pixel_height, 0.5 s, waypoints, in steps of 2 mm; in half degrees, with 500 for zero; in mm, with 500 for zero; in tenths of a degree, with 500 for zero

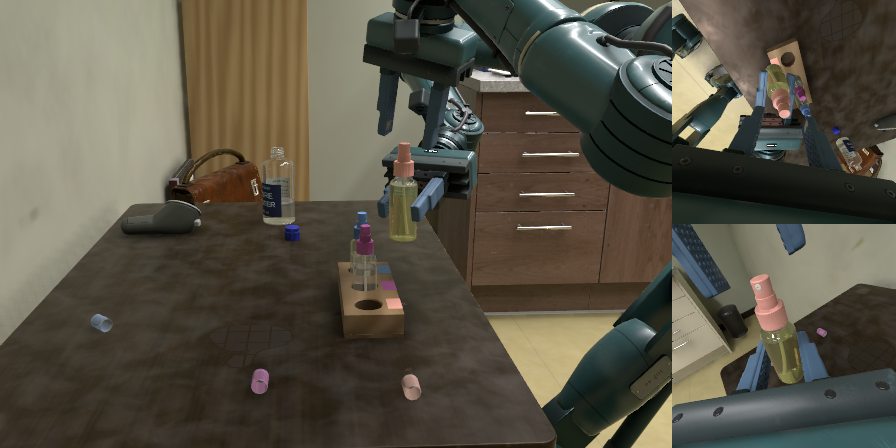R 77 214 774, -45 26 -86, -88 2 47, 31. L 82 123 779, -8 96 27, -85 -21 48, 46. Base. Camera 1111, 0 29 96, 100 0 0

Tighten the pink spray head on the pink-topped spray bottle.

R413212446500497501492 L417141488472438483500 B500500500
